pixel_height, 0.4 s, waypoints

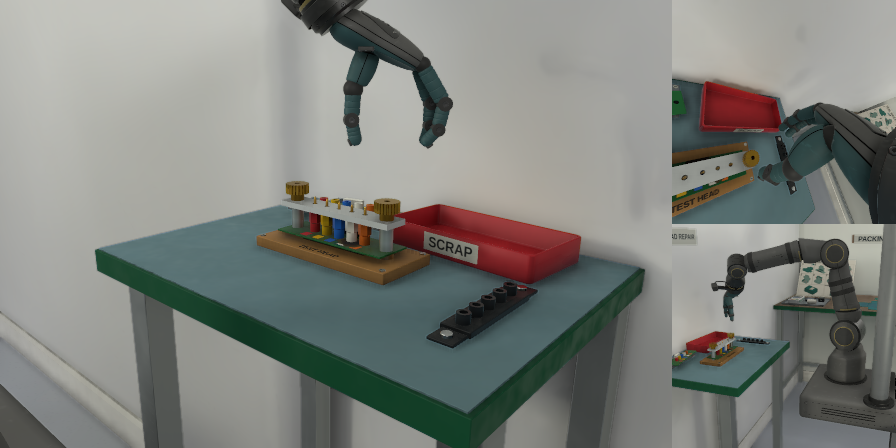R 53 68 562, 0 100 -1, 100 0 -4, 56, tips 13 5 105, 20 73 106, 5 74 105. Base. Camera 206, 0 27 96, 100 0 0

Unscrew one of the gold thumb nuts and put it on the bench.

R390137133500519500484t501516498i499493500m500492499 B500500500
